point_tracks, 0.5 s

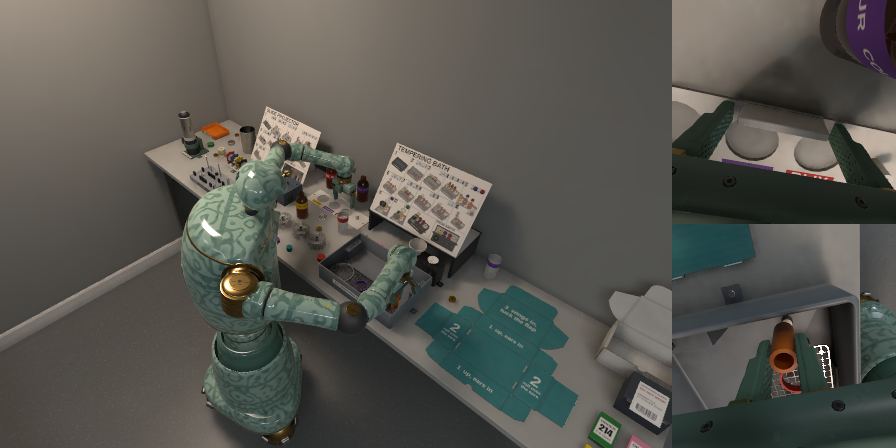R 210 263 1418, 0 75 66, -68 48 -55, 23. L 38 -109 1935, 0 76 65, 72 45 -52, 96. Base. Camera 2008, 0 -76 -65
0: (398.1, 274.9, 1.339)
1: (398.1, 294.2, 1.430)
2: (390.9, 301.2, 1.406)
10: (343.3, 179.8, 1.857)
11: (351.9, 205.6, 1.905)
12: (334.2, 195.4, 1.965)
base: (0.000, 0.000, 0.000)

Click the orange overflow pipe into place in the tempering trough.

0: (396.8, 280.1, 1.351)
1: (395.0, 300.8, 1.436)
2: (391.6, 304.1, 1.425)
